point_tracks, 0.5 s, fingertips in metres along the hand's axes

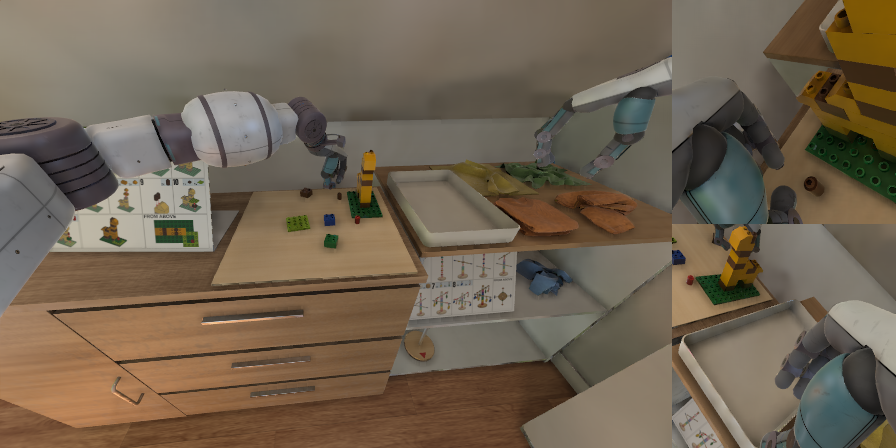R 443 -119 428, 0 81 59, -54 -50 68, 45, tips 21 25 153, 30 90 154, 6 90 154. L -5 -130 758, -1 81 59, -45 52 -72, 9, tips 24 -37 134, 26 -79 135, 9 -54 92. Base. Camera 1249, 0 -80 -59
0: (612.6, 87.7, 0.357)
1: (589.0, 166.3, 0.406)
2: (546.4, 155.7, 0.450)
3 thumb: (0.021, 0.025, 0.153)
4 index: (0.030, 0.090, 0.154)
5 middle: (0.006, 0.090, 0.154)
10: (333.7, 148.8, 0.687)
11: (331.6, 186.2, 0.747)
12: (335.5, 182.8, 0.768)
13 thumb: (0.024, -0.037, 0.134)
14 index: (0.026, -0.079, 0.135)
15 middle: (0.009, -0.054, 0.092)
base: (0.000, 0.000, 0.000)

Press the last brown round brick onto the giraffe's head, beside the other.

0: (612.3, 87.7, 0.357)
1: (588.8, 166.3, 0.406)
2: (546.2, 155.8, 0.450)
4 index: (0.030, 0.091, 0.154)
10: (338.2, 157.8, 0.698)
11: (335.8, 193.9, 0.758)
12: (339.5, 190.4, 0.778)
